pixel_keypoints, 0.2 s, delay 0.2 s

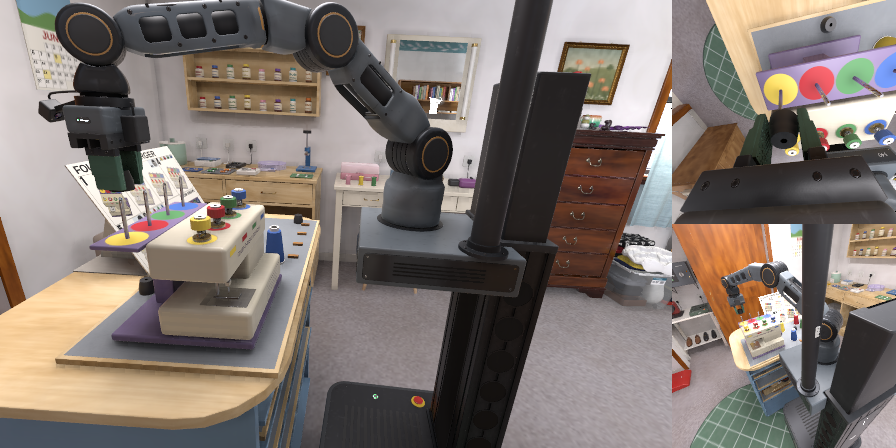R -329 -69 492, -4 94 34, 4 -34 94, 32. Base. Camera 406, 5 -94 -33

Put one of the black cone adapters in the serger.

R267318500273448509292439488 B500500500
